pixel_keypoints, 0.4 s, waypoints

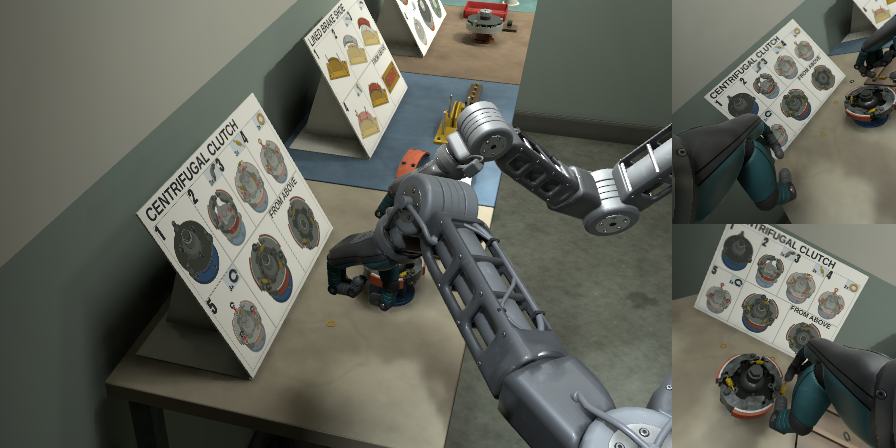R 120 20 1283, -6 91 40, -95 -17 25, 14, tips 18 26 107, 17 66 108, 6 44 67, -10 42 59. L 36 105 1016, -1 84 54, 80 33 -51, 7, tips 17 -31 107, 18 -63 108, 6 -43 74, -10 -40 66. Base. Camera 802, 1 -84 -55

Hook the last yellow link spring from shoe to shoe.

R575422498574523500562520497t500503498i501495498m500500500r500500500 L527503500535622499516608501t500500500i500500500m500500500r500500500 B500500500
